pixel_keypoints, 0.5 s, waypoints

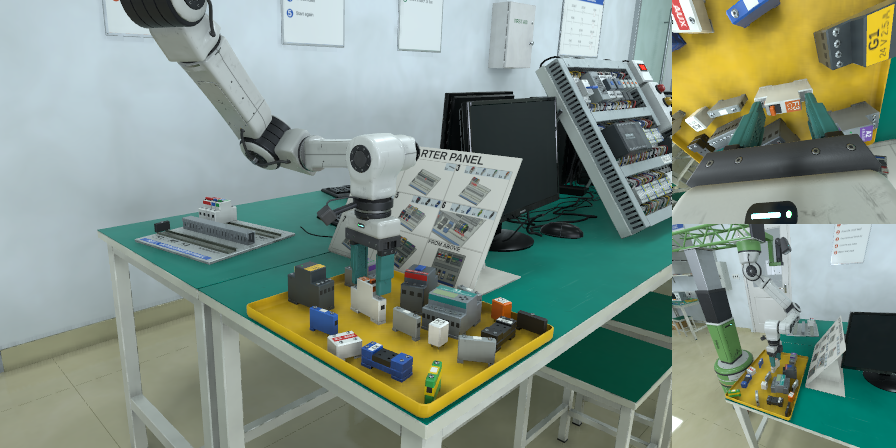R 63 103 950, 0 97 26, -58 -22 79, 57. Base. Camera 418, 0 -96 -26

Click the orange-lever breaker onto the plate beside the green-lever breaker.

R535492502541593519528584485 B500500500
